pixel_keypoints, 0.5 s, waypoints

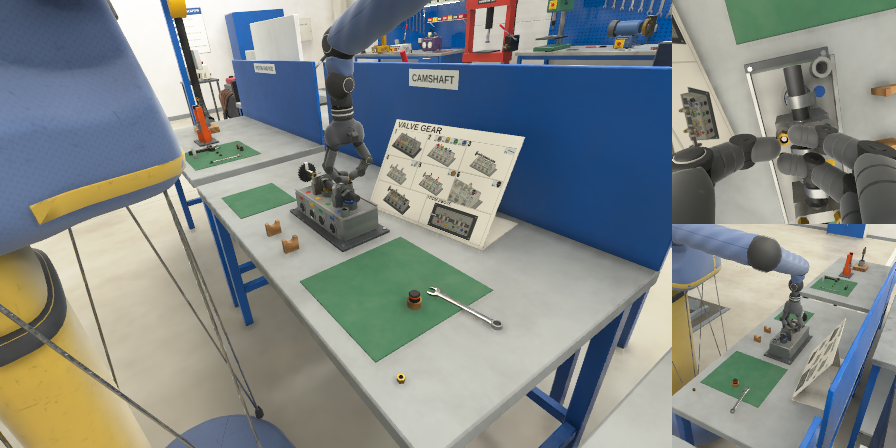R 36 -131 1056, 10 88 47, -95 22 -21, 1, tips 0 -15 159, 15 13 161, -15 4 157. Camera 539, -10 -88 -47

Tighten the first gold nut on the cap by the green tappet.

R511372499515432493512431505t500507496i500490495m500500500
